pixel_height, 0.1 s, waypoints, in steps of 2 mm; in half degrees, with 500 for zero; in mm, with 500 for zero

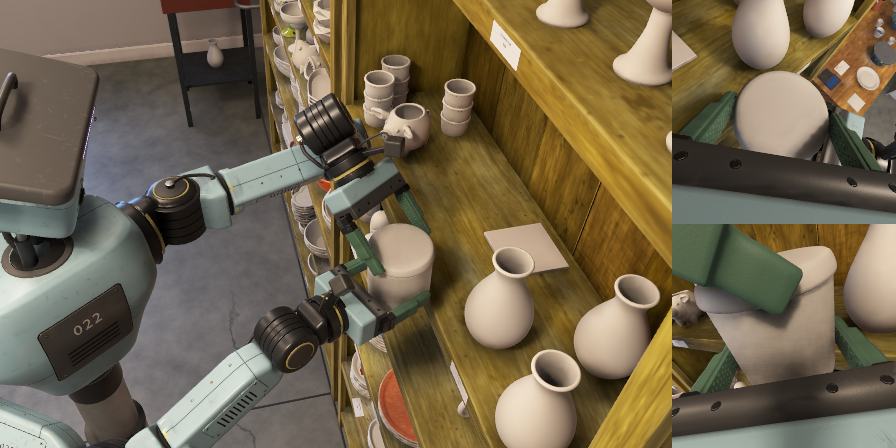R 99 736 644, 80 7 60, 60 0 -80, 95. L 96 669 645, 53 68 -51, -67 -4 -74, 100. Camera 2237, 0 69 72, 100 0 0

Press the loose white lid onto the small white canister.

R397273755502500498490 L398252778503500502491
